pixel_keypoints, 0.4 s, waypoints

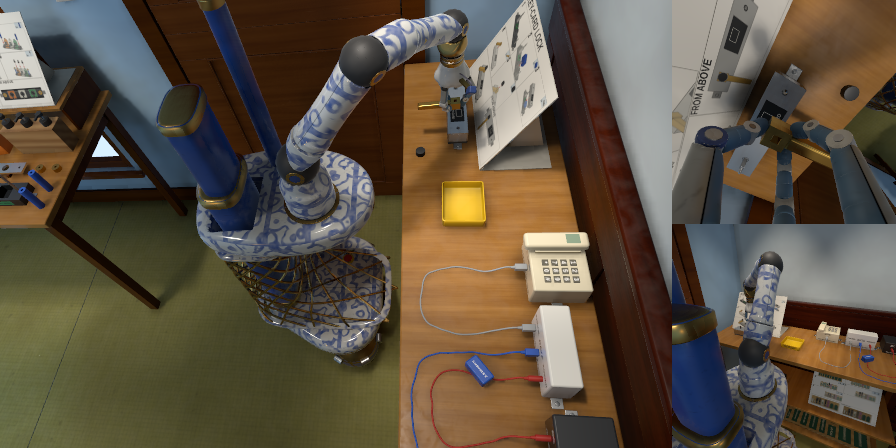R 327 -342 1325, 20 51 83, -98 3 22, 24, tips 0 -28 146, 14 8 146, -14 9 146. Base. Camera 1097, -16 -52 -84

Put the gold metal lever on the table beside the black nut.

R611319456618367460607368458t500521491i476484483m524485484 B500500500
